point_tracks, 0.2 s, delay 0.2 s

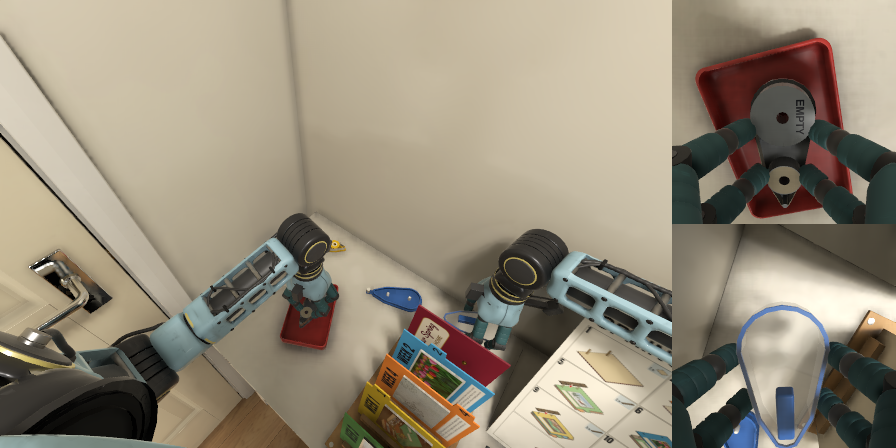R 277 194 613, 0 66 75, -26 73 -64, 53, tips 19 -35 130, 19 34 132, -19 29 131, -19 -28 131. L -54 171 686, 0 66 75, 90 33 -28, 33, tips 18 23 130, 19 -26 131, -19 -17 131, -19 18 131. Base. Camera 676, 0 -66 -75
0: (502.8, 292.8, 0.523)
1: (477.3, 306.4, 0.637)
2: (478.4, 341.3, 0.590)
3: (0.019, -0.035, 0.130)
4: (0.019, 0.034, 0.132)
5: (-0.019, 0.029, 0.131)
6: (-0.019, -0.028, 0.131)
10: (306.5, 271.8, 0.596)
11: (321.1, 306.8, 0.678)
12: (299.4, 297.1, 0.693)
13: (0.018, 0.023, 0.130)
14: (0.019, -0.026, 0.131)
15: (-0.019, -0.017, 0.131)
16: (-0.019, 0.018, 0.131)
base: (0.000, 0.000, 0.000)

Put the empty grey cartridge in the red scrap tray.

0: (502.8, 292.7, 0.523)
1: (477.4, 309.6, 0.632)
2: (478.3, 337.4, 0.595)
3: (0.019, -0.010, 0.125)
4: (0.019, -0.002, 0.119)
5: (-0.019, -0.005, 0.117)
6: (-0.019, 0.007, 0.116)
10: (306.3, 279.8, 0.612)
11: (317.4, 311.7, 0.697)
12: (302.4, 304.8, 0.707)
13: (0.018, 0.016, 0.129)
14: (0.019, -0.013, 0.128)
15: (-0.019, -0.001, 0.125)
16: (-0.019, 0.004, 0.126)
